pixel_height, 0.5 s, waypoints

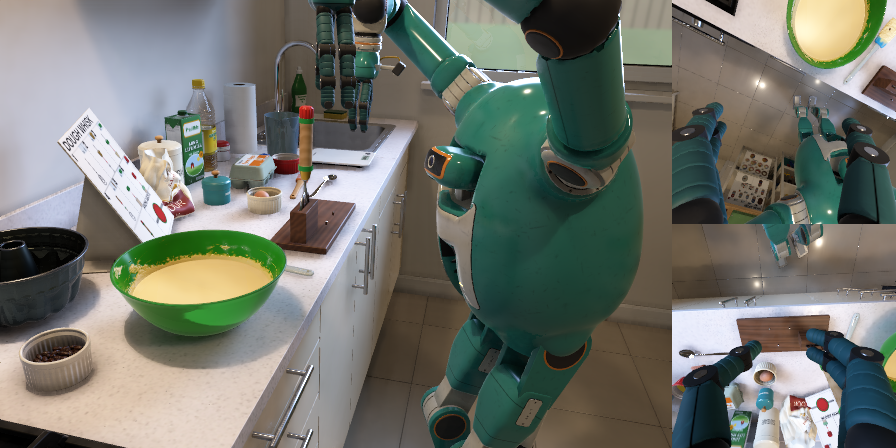R 61 236 1191, -3 100 0, -23 -1 -97, 49, tips 0 -34 145, 12 32 147, -12 33 146. L -6 97 706, 0 100 -1, -15 1 99, 126, tips 0 75 145, 12 -74 147, -12 -74 147. Base. Camera 497, 1 37 93, 100 -2 0

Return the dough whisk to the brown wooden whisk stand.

done
